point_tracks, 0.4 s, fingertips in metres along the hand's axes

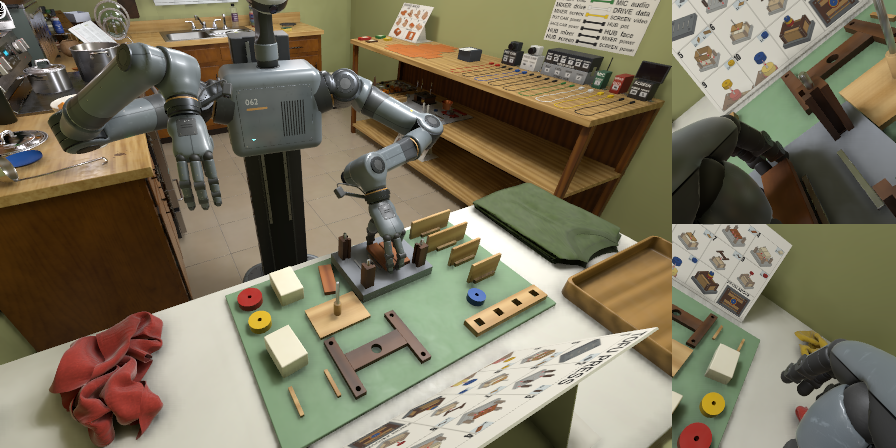R -255 -77 709, 0 80 60, 31 57 -76, 96, tips 17 -13 122, 29 106 123, 6 107 125, -18 107 121. L 118 77 911, 0 81 58, -48 -51 71, 92, tips 17 8 123, 29 -101 125, 6 -100 125, -14 -43 56. Camera 672, 0 -80 -60
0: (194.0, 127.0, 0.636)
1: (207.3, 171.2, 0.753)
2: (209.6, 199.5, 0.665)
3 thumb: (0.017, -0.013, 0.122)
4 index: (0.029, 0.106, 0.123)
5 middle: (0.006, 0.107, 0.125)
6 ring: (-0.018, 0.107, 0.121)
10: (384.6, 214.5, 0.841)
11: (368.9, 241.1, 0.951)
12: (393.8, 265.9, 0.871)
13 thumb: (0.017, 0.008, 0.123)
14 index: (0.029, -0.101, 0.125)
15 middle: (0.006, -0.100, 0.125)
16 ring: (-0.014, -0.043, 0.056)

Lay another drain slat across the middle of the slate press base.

0: (194.1, 127.0, 0.636)
1: (207.3, 171.1, 0.753)
2: (209.6, 199.5, 0.665)
10: (384.2, 217.4, 0.847)
11: (370.0, 244.9, 0.951)
12: (391.5, 266.5, 0.882)
13 thumb: (0.018, -0.006, 0.125)
14 index: (0.028, -0.094, 0.127)
15 middle: (0.006, -0.094, 0.125)
16 ring: (-0.013, -0.043, 0.056)
